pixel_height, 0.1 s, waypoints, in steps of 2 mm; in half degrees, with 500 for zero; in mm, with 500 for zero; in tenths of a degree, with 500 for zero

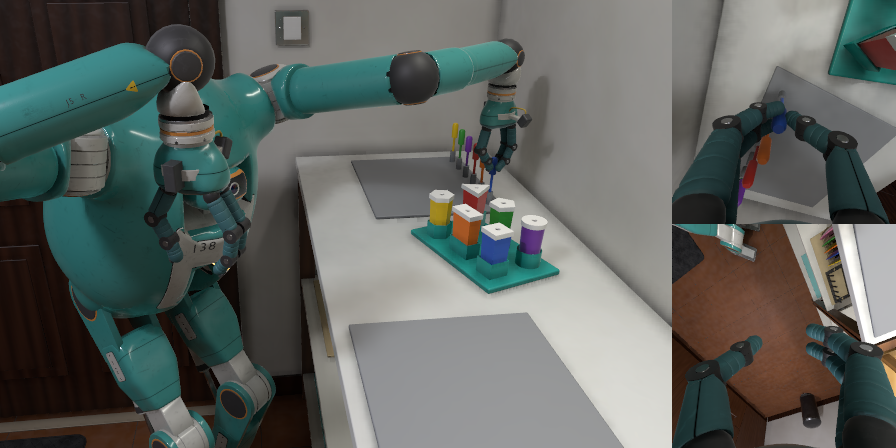R -164 366 662, 0 100 -1, 95 0 -30, 48, tips 0 -33 145, 12 32 147, -12 33 146. L 352 479 1293, 1 100 0, -86 0 -51, 4, tips 0 9 145, 12 -8 145, -12 -15 146. Base. Camera 1434, 0 44 90, 100 -1 0

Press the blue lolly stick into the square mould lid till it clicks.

R199254534t500500500i500500500m500500500 L495139506501500501496t500490495i500505498m500510497 B500500500
